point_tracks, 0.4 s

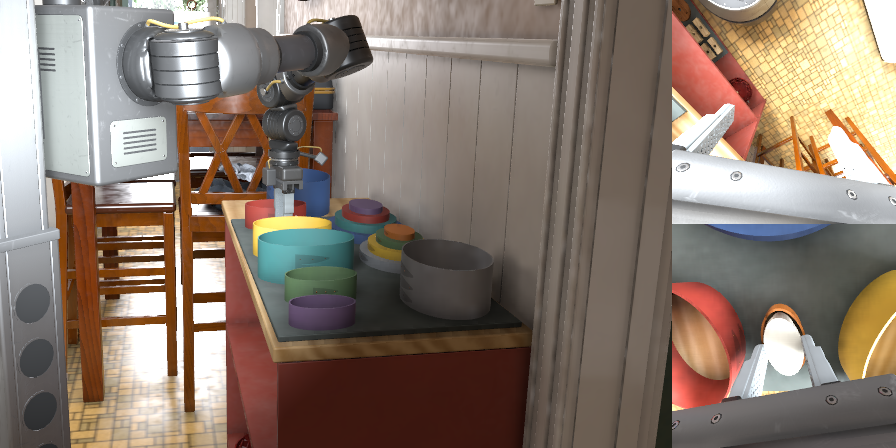R -116 -14 1747, -2 97 24, 42 23 -88, 41. L -555 -255 1869, -2 97 23, -84 -15 53, 110. Base. Camera 451, 2 -97 -23
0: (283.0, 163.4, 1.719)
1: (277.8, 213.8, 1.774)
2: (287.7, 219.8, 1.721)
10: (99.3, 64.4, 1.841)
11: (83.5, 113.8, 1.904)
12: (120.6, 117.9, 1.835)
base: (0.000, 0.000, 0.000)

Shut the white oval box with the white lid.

0: (282.9, 165.2, 1.720)
1: (278.6, 216.0, 1.771)
2: (286.7, 221.0, 1.727)
